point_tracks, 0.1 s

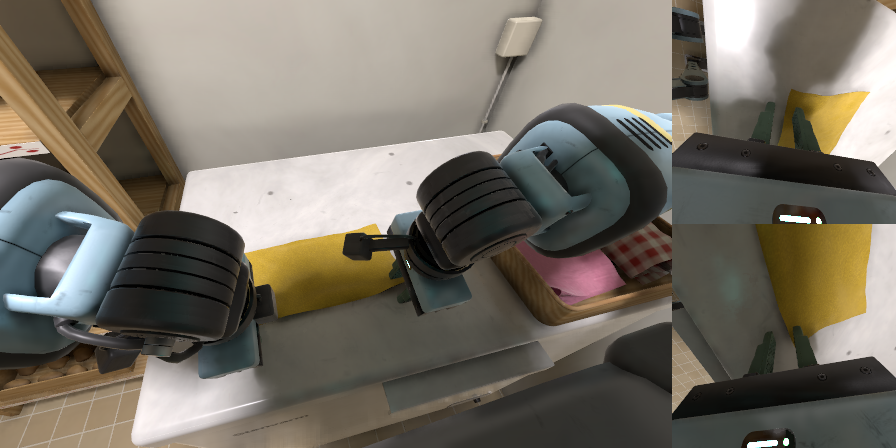R 97 90 403, -7 49 87, -23 -86 46, 26. L -113 136 363, -5 48 88, -24 -86 45, 26. Base. Camera 391, 0 -67 -74
0: (431.0, 251.9, 0.298)
1: (406.1, 299.2, 0.392)
2: (395.3, 269.2, 0.413)
10: (221.9, 306.2, 0.258)
11: (248.0, 308.1, 0.373)
12: (251.6, 343.7, 0.352)
base: (0.000, 0.000, 0.000)

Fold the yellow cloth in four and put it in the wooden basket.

0: (432.4, 246.7, 0.293)
1: (409.4, 301.6, 0.381)
2: (397.6, 271.5, 0.405)
10: (219.3, 301.4, 0.253)
11: (247.4, 311.5, 0.365)
12: (250.5, 347.8, 0.342)
